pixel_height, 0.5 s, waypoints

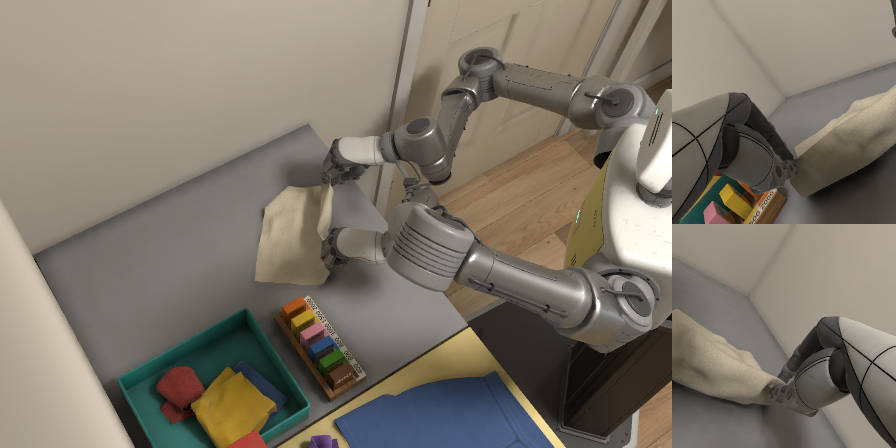R 70 1423 987, -41 91 1, -91 -41 4, 0, tips 18 44 133, 17 60 134, 7 48 68, -11 47 60. L 69 1419 788, -41 91 3, 91 41 -8, 0, tips 18 -44 133, 18 -58 134, 7 -48 68, -11 -46 60. Base. Camera 1504, 5 85 52, 100 -6 0

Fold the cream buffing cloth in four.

R345188046501500505500t501517493i503483493m500500501r500499500 L346268047500500505500t501485494i502515493m500500500r500501500 B500500500
